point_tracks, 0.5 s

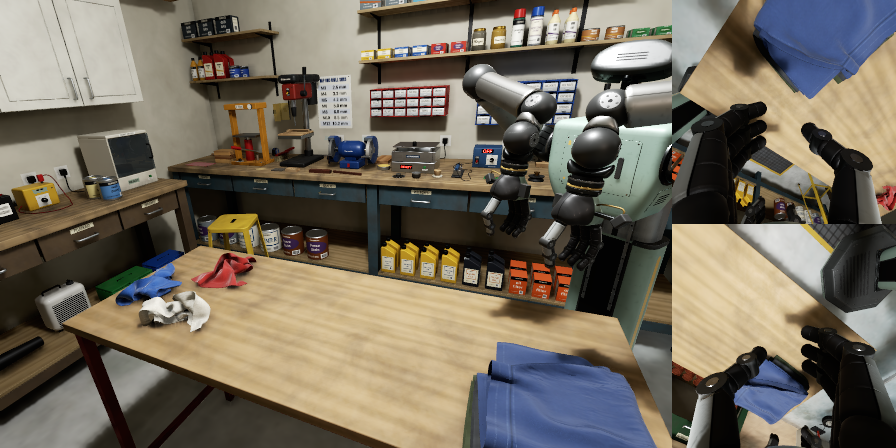R 432 13 918, -5 94 34, 96 -6 28, 39, tips 0 -29 145, 23 28 147, 0 28 147, -23 28 147. L 482 75 745, -5 94 35, -96 5 -27, 40, tips 0 30 145, 23 -28 146, 0 -28 147, -23 -28 146. Base. Camera 1463, -5 -93 -37
0: (509.6, 183.3, 0.877)
1: (490.1, 228.7, 0.910)
2: (508.9, 227.3, 0.926)
3: (0.000, -0.029, 0.145)
4: (0.023, 0.028, 0.147)
5: (0.000, 0.028, 0.147)
6: (-0.023, 0.028, 0.147)
10: (577.4, 204.4, 0.704)
11: (549.8, 259.2, 0.737)
12: (572.1, 257.1, 0.753)
13: (0.000, 0.030, 0.145)
14: (0.023, -0.028, 0.146)
15: (0.000, -0.028, 0.147)
16: (-0.023, -0.028, 0.146)
base: (0.000, 0.000, 0.000)

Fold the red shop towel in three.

0: (509.5, 183.1, 0.877)
1: (490.0, 228.5, 0.910)
2: (508.9, 227.1, 0.927)
3: (0.000, -0.030, 0.145)
10: (577.5, 204.2, 0.704)
11: (549.8, 258.9, 0.738)
12: (572.2, 256.9, 0.754)
15: (0.000, -0.028, 0.146)
base: (0.039, -0.073, 0.082)
